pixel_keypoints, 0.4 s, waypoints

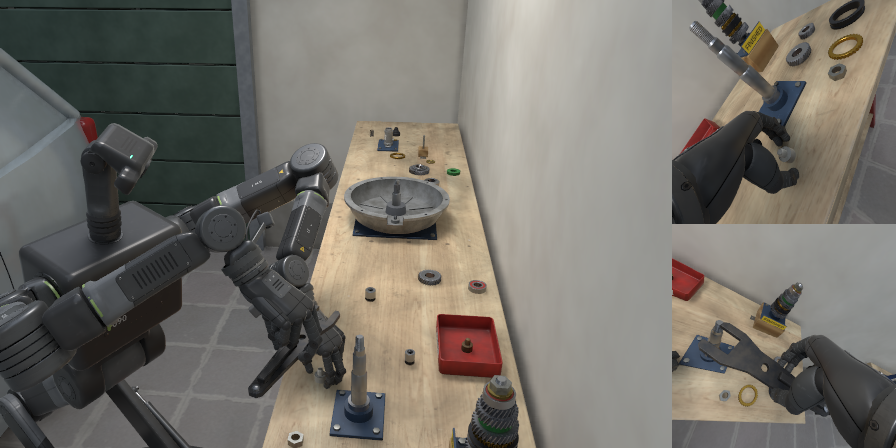R -70 195 939, 1 90 44, 91 18 -37, 31, tips 14 24 124, 23 71 125, 5 70 125, -10 43 56, -22 42 51. L -34 316 1233, 1 90 44, -73 -30 61, 43, tips 15 -17 124, 24 -75 125, 6 -76 125, -10 -40 66, -22 -39 59. Base. Camera 845, -1 -90 -44

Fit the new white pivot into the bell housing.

R452583500445674497466684503t507545478i498474491m500476489r501499500l500500500 L482653499474714497492731502t500495500i500504500m500505500r500500499l500500500 B500500500
